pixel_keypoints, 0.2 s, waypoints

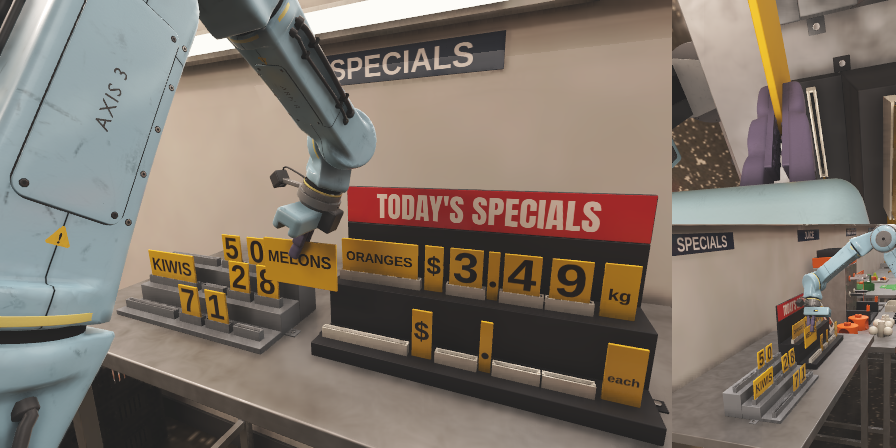R -63 42 621, -37 85 39, 45 -20 87, 3. Base. Camera 357, -3 -98 -22

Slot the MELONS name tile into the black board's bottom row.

R518454471487553476492549470 B500500500
